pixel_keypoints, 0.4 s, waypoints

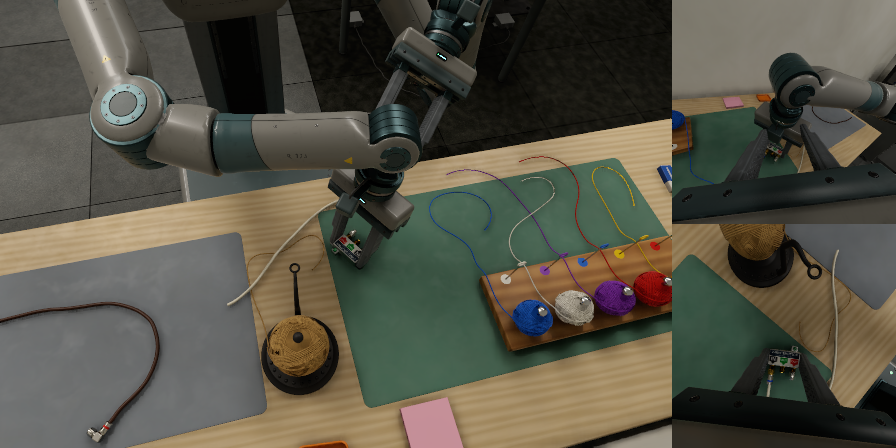R 25 42 773, -19 59 78, -71 -63 31, 54. L 83 -114 663, -45 89 -4, -86 -44 -24, 60. Base. Camera 1519, 4 -47 -88

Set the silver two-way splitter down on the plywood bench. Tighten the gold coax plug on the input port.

R529472502526552504500517500 L588283500 B500500500
